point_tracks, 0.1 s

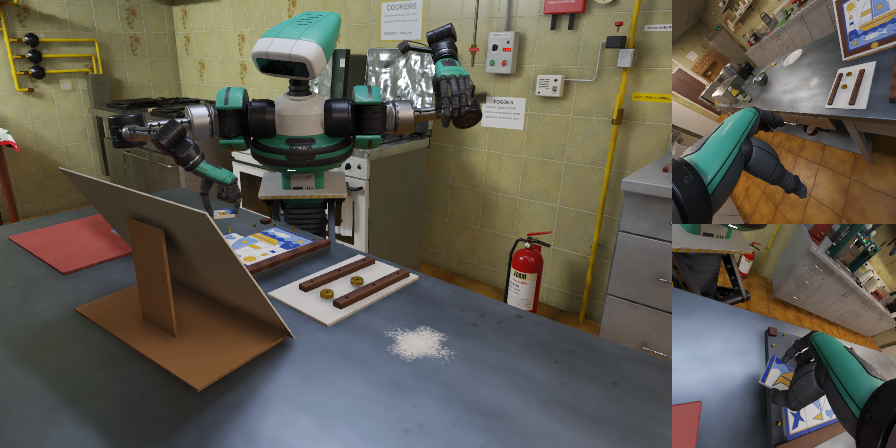R -279 -35 1257, 3 94 35, 95 -13 27, 30, tips 14 15 124, 15 75 125, 7 45 62, -10 42 56, -22 42 51. L 265 -272 1236, 2 98 18, -3 -18 98, 96, tips 15 12 123, 21 -106 124, 4 -106 125, -13 -107 122, -28 -104 102. Base. Camera 468, -1 -94 -34
0: (217.7, 161.7, 1.215)
1: (212.7, 210.0, 1.250)
2: (233.0, 207.6, 1.263)
3: (0.014, 0.015, 0.124)
4: (0.015, 0.075, 0.125)
5: (0.007, 0.045, 0.062)
6: (-0.010, 0.042, 0.056)
7: (-0.022, 0.042, 0.051)
10: (444.0, 60.9, 1.214)
11: (437.5, 112.6, 1.293)
12: (448.9, 111.0, 1.179)
13: (0.015, 0.012, 0.123)
14: (0.021, -0.106, 0.124)
15: (0.004, -0.106, 0.125)
16: (-0.013, -0.107, 0.122)
17: (-0.028, -0.104, 0.102)
base: (0.000, 0.000, 0.000)

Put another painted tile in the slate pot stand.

0: (237.2, 162.7, 1.212)
1: (235.2, 211.3, 1.245)
2: (247.9, 208.4, 1.264)
3: (0.016, 0.028, 0.122)
4: (0.017, 0.062, 0.123)
10: (444.2, 60.9, 1.214)
11: (437.6, 112.7, 1.293)
12: (449.0, 111.1, 1.179)
